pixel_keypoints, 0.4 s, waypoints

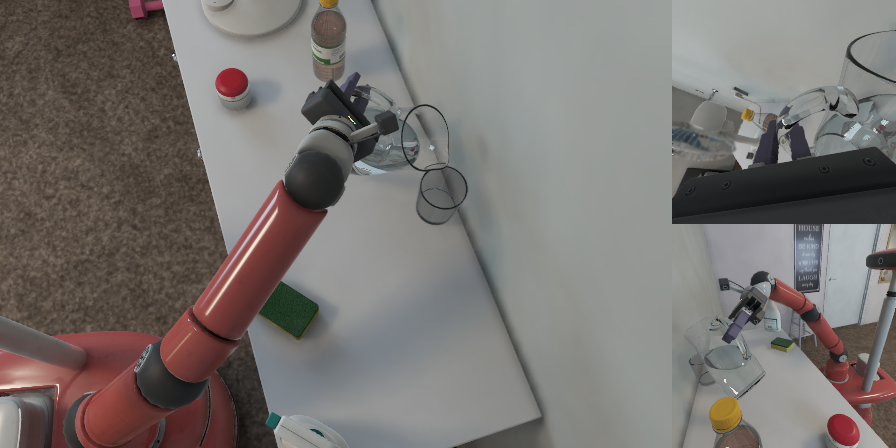R 34 -211 910, 27 -70 66, 65 64 40, 15. Camera 996, 1 -35 -94

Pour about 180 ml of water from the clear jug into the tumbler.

R506372500519292500527307495
